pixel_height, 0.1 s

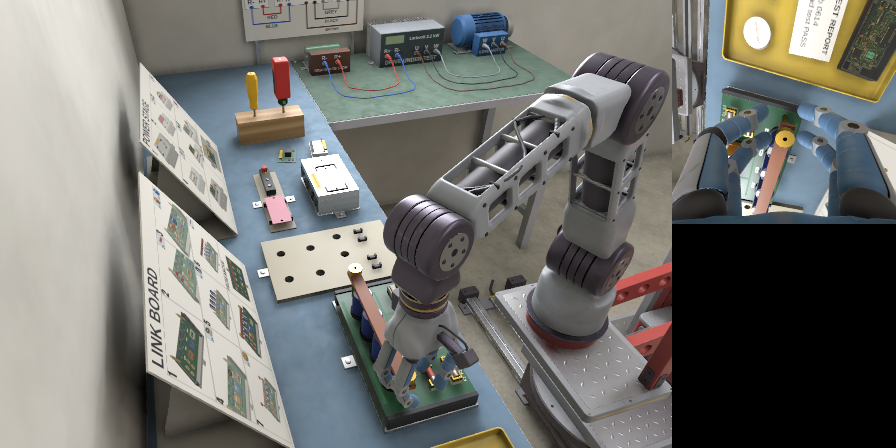R 114 612 422, 4 100 -6, -83 0 -56, 31, tips 19 -24 147, 18 23 147, -18 24 147, -18 -23 146. Base. Camera 715, 0 62 79, 100 0 0

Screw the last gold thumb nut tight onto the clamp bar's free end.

R419375103500440500500i500500500m500500500r500500500 B500500500
